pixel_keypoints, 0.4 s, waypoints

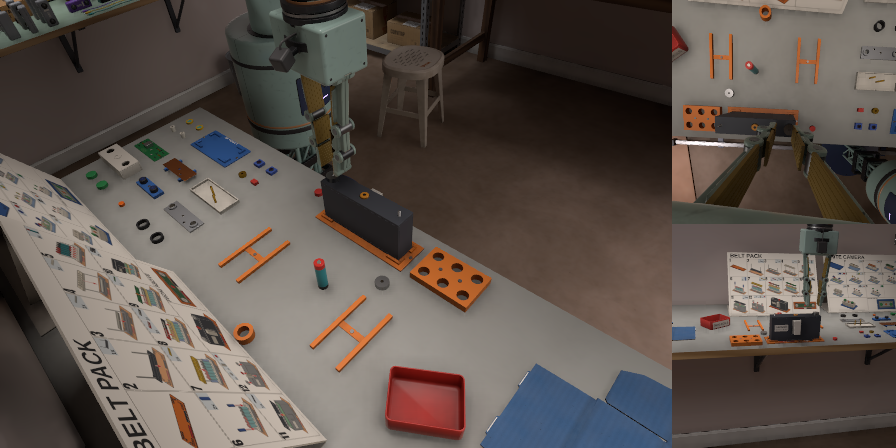R -5 -119 757, 10 71 70, -65 -49 58, 31. Base. Camera 606, -9 -70 -71

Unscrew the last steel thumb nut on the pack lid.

R487314527500415524489392528 B500500500
